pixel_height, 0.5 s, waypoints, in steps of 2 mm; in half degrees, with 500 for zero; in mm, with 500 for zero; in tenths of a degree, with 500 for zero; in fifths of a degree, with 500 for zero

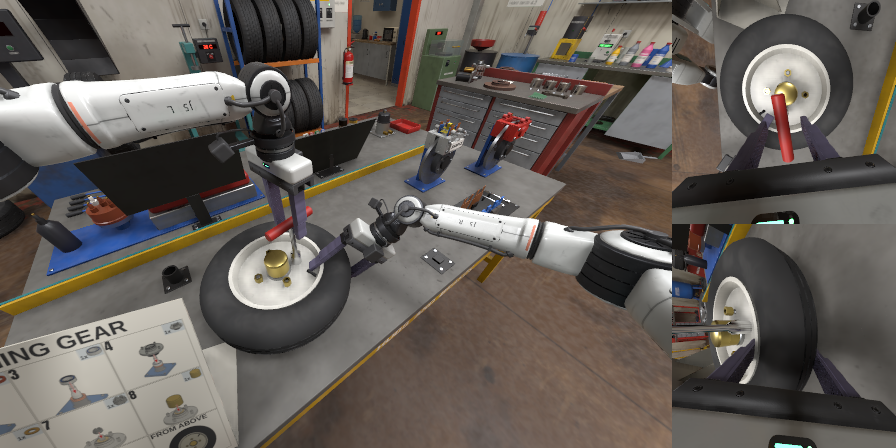R -18 490 344, -70 71 -9, 71 70 9, 94. L -101 336 358, 0 100 -1, -75 1 66, 61. Base. Head 0 43. Camera 1366, 0 68 73, 100 0 0

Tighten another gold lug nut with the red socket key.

R328271438500500500490 L287216527500478500506 B500500500 E499496
